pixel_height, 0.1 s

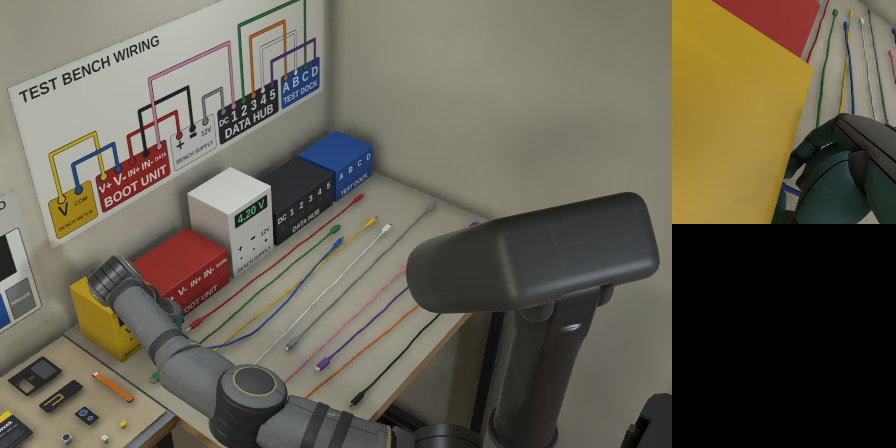R -294 961 927, -25 97 1, 75 19 63, 4, tips 15 28 90, 15 52 91, 5 36 62. Base. Camera 995, 1 61 80, 100 -2 0

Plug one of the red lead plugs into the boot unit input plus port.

R158335040500500500499t500500500i500499500m500500500 B500500500
